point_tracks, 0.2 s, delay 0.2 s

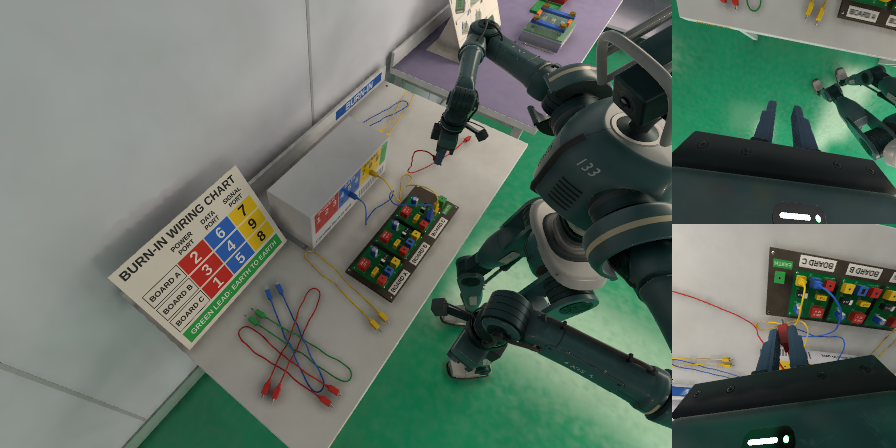R 308 -197 1153, -5 55 83, -27 79 -55, 13. L 242 248 760, -7 53 85, 65 -62 44, 22. Base. Camera 1055, 1 -57 -82
0: (450.1, 126.3, 1.053)
1: (438.7, 153.1, 1.162)
2: (437.3, 160.8, 1.144)
10: (482.2, 331.2, 0.659)
11: (463.4, 340.7, 0.770)
12: (452.5, 357.1, 0.751)
base: (0.000, 0.000, 0.000)

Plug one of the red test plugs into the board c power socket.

0: (459.5, 170.7, 1.029)
1: (432.8, 186.5, 1.136)
2: (430.4, 191.1, 1.126)
10: (482.2, 331.5, 0.659)
11: (463.4, 340.8, 0.770)
12: (452.5, 357.3, 0.751)
